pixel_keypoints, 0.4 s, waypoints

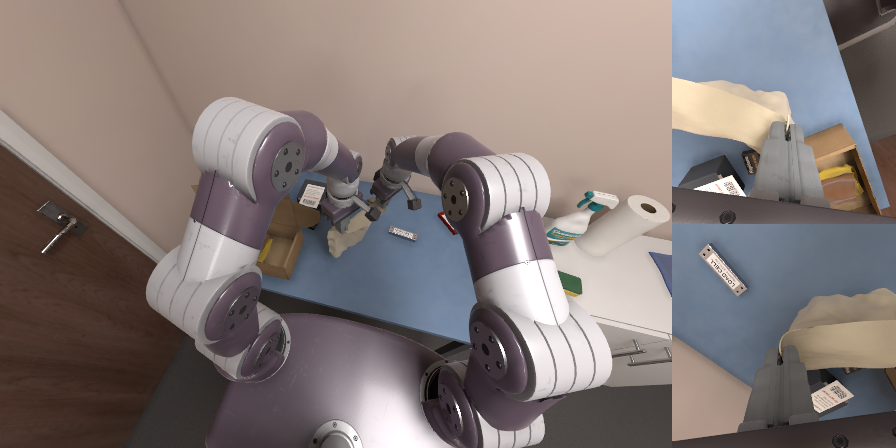R 138 -64 749, -3 39 92, -76 59 -28, 3. L 16 8 699, 1 57 82, -77 53 -36, 3. Base. Camera 1674, 0 -57 -82

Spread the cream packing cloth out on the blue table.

R540425544535450544528458542 L492447545490494537498486541 B500500500
